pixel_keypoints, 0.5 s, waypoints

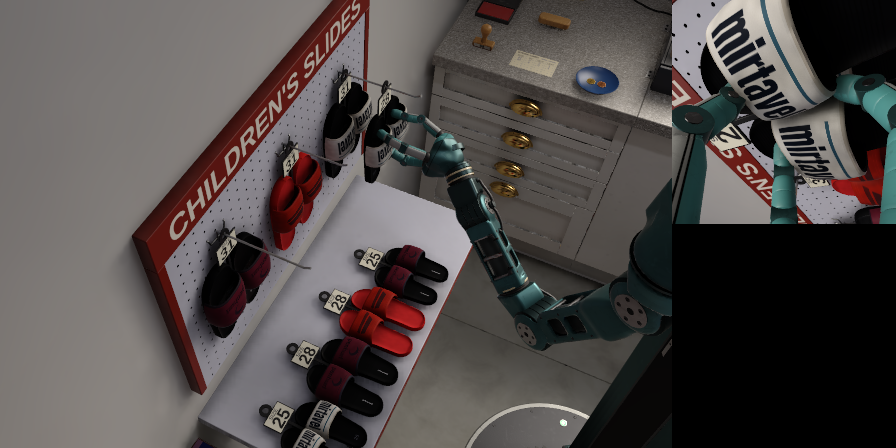R 119 -194 1519, -87 -47 15, -47 88 -3, 66, tips 0 -37 161, 42 24 154, -33 19 160. Camera 1444, -1 -62 -79

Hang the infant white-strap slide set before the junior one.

R599400506557340505541383505t500507499i481489496m504498499
